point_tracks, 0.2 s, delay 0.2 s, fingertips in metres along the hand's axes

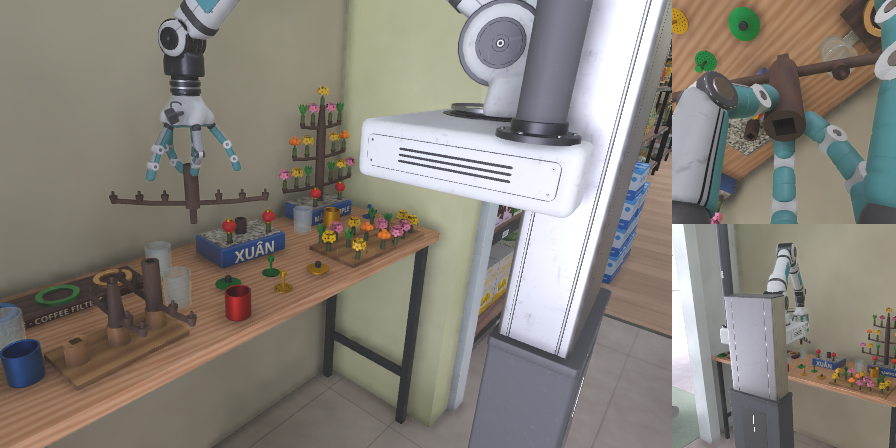R -309 -120 939, -5 94 34, -61 -30 73, 23, tips 0 -20 145, 90 -29 145, 12 16 146, -11 16 146, -91 -29 144. Base. Camera 500, 5 -94 -34
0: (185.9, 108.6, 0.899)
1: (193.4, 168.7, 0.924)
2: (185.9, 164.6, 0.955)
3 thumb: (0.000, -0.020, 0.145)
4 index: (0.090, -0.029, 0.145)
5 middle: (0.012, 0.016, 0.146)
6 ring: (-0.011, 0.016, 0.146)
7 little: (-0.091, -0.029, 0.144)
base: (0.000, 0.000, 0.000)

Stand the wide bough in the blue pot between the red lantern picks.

0: (214.1, 107.0, 0.988)
1: (220.6, 161.0, 1.022)
2: (212.5, 159.0, 1.037)
3 thumb: (0.000, 0.010, 0.125)
4 index: (0.089, -0.029, 0.146)
5 middle: (-0.004, -0.008, 0.128)
6 ring: (0.005, -0.007, 0.128)
7 little: (-0.089, -0.029, 0.145)
